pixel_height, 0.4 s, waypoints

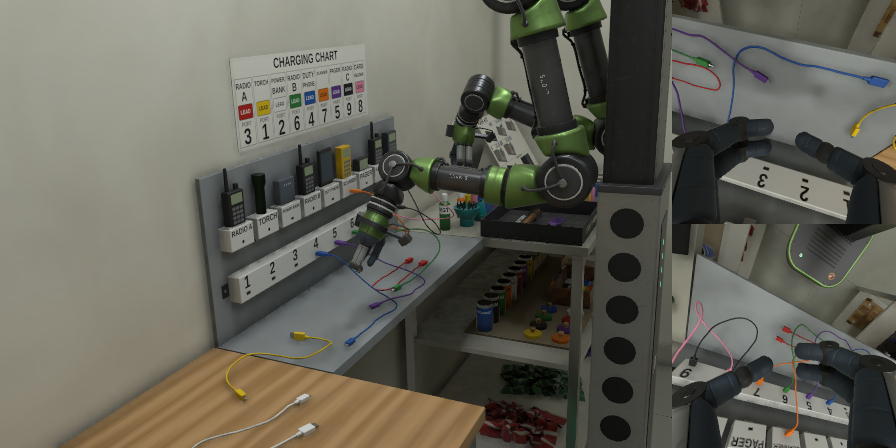R 299 403 1833, -19 98 -3, 7 -2 -100, 21, tips 0 -19 129, 12 19 131, -12 19 131. L 26 518 1464, -26 91 34, -45 20 -87, 21, tips 0 20 129, 12 -18 131, -12 -19 131. Base. Camera 646, -2 27 96, 100 6 0

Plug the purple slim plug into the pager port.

R428205199499462499501t500500500i500500500m500500500 L338295114472473500501t500500500i500499500m500500500 B500500500
